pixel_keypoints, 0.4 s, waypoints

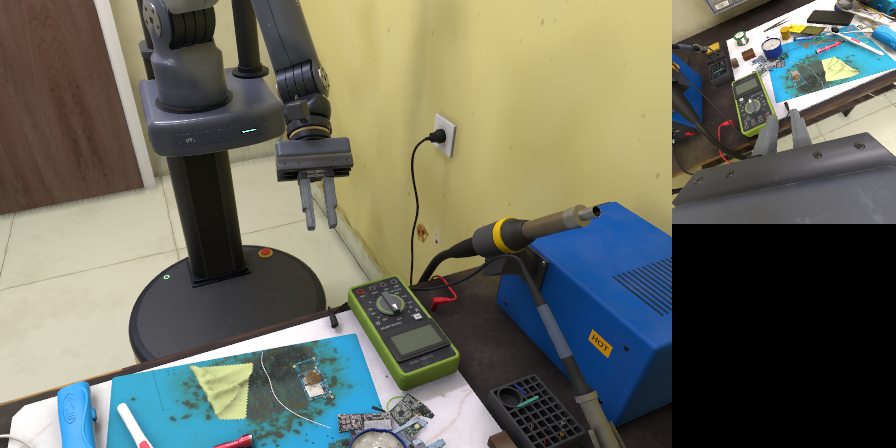R -21 -6 723, 14 95 -27, -98 9 -17, 20. Camera 541, -1 -82 -58

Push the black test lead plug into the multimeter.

R477487455507604471480613465
